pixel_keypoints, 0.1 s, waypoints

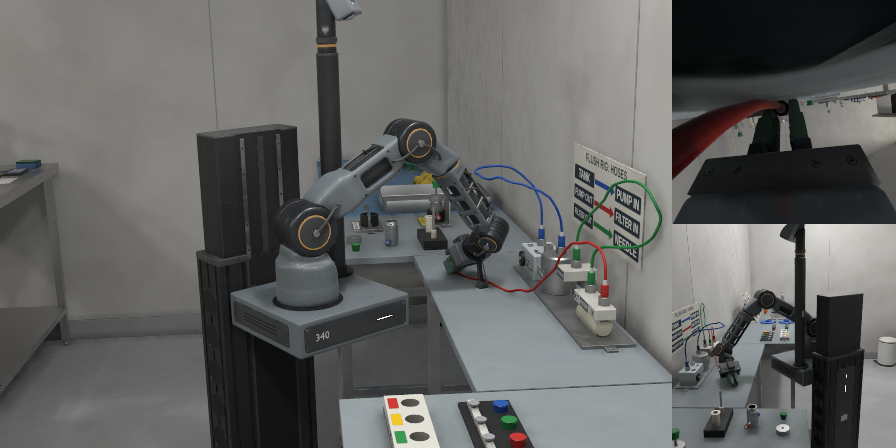R 307 109 2245, -40 45 80, -84 16 -51, 14. Base. Camera 665, -4 -97 -23

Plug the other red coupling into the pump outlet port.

R634505492619537492614541496 B500500500
